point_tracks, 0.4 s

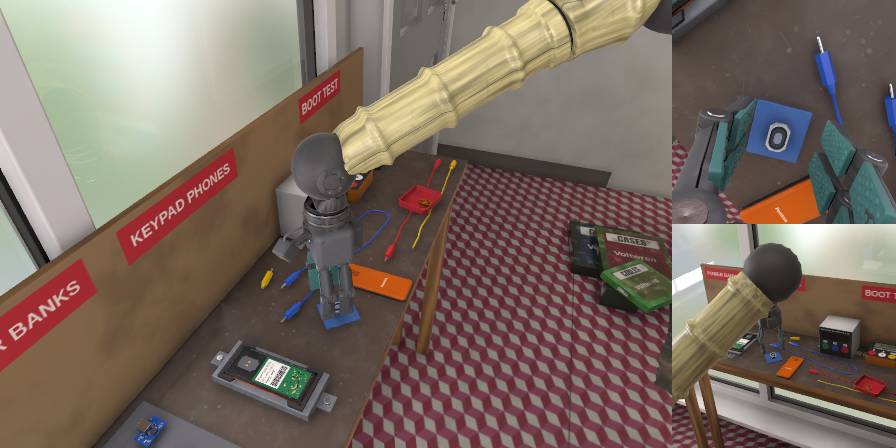R -9 111 713, 2 80 59, -32 -56 77, 58. Camera 1343, -2 -80 -59
0: (326.6, 232.6, 0.642)
1: (336.9, 308.4, 0.683)
2: (322.1, 275.6, 0.744)

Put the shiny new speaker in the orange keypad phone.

0: (325.7, 233.9, 0.640)
1: (335.9, 309.9, 0.681)
2: (321.2, 276.9, 0.741)
